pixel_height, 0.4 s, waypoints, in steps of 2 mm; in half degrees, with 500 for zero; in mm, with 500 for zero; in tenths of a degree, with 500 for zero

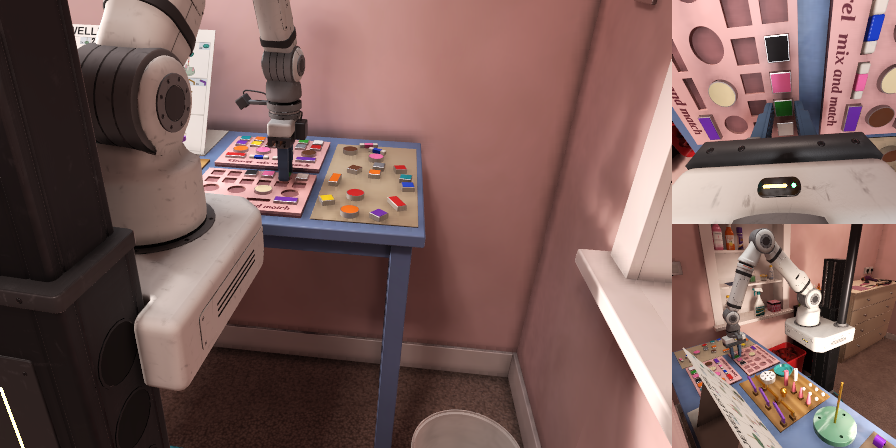R -97 426 1038, 0 100 -1, 13 1 99, 29. Base. Camera 1229, 1 47 88, 100 -2 0

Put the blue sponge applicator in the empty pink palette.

R290158415500503500500 B500500500
